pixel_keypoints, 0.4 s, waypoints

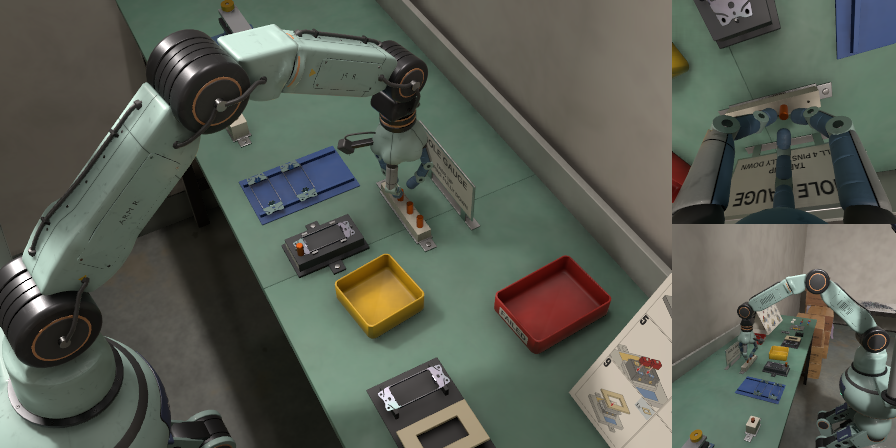R 114 -71 1401, 9 64 76, 34 -74 58, 20, tips 0 -18 146, 15 9 146, -16 9 146. Base. Camera 1940, -8 -65 -76

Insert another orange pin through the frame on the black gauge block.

R561375508561455510565439505t500507500i495497500m506497500 B500500500
